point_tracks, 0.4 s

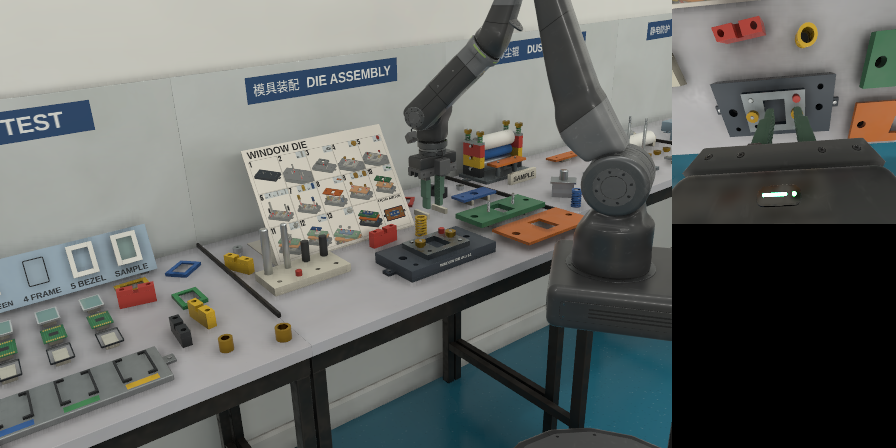R 234 -54 1429, 6 93 36, 84 -24 48, 27. Base. Camera 600, -7 -93 -35
0: (431.4, 152.4, 1.386)
1: (424.2, 203.0, 1.418)
2: (439.1, 198.6, 1.440)
base: (0.000, 0.000, 0.000)

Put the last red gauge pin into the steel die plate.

0: (396.3, 159.1, 1.353)
1: (389.0, 210.5, 1.386)
2: (404.8, 205.9, 1.409)
